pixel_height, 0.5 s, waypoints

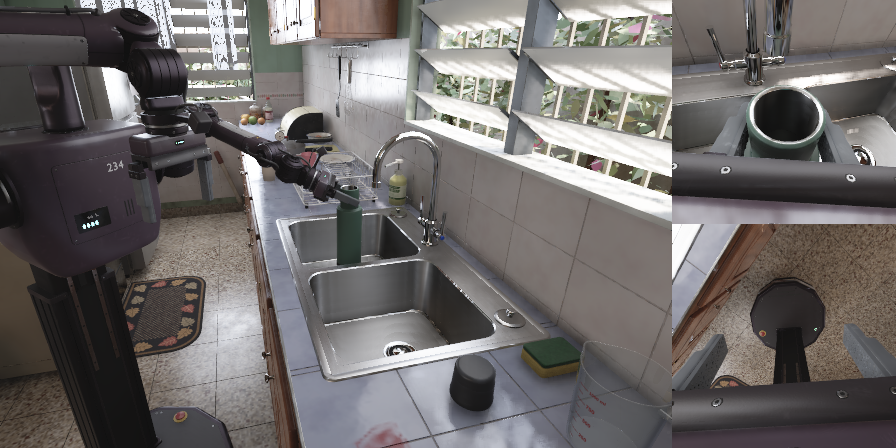R -266 236 637, 0 100 0, -51 0 -86, 110. L 54 394 1098, 91 42 -5, -5 0 -100, 55. Camera 569, 0 40 92, 100 0 0

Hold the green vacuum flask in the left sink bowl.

R179202333500500500500 L374224085500477501490
